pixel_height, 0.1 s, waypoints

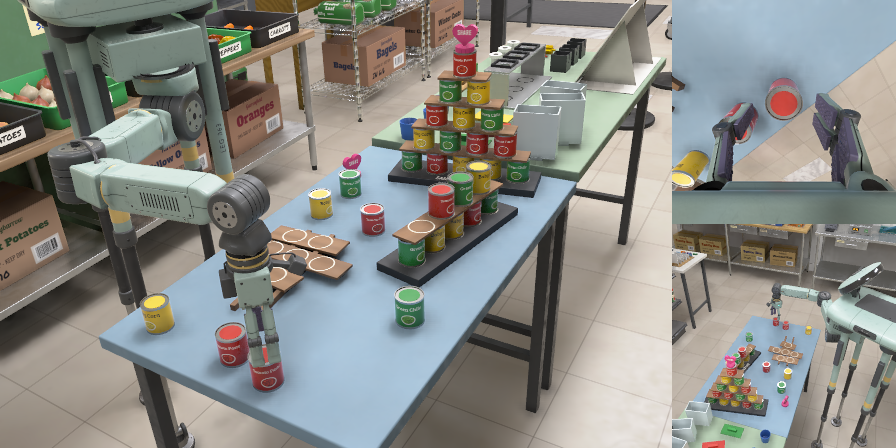R -173 680 865, 0 100 0, 23 0 -97, 76. Base. Camera 769, -4 48 87, 100 8 0

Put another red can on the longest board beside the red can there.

R261339088500500500500 B499500500
